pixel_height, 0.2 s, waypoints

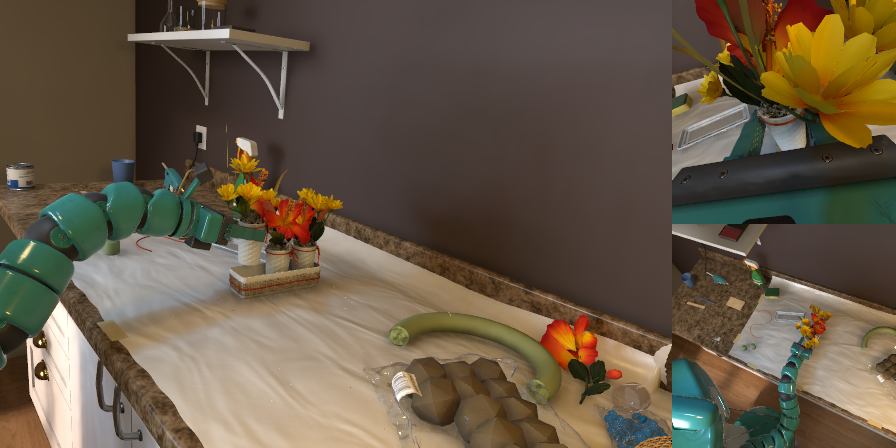R -131 259 900, 74 27 61, 64 0 -77, 46. Camera 380, 2 25 97, 100 -9 0

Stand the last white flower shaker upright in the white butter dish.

R249237109500500500489
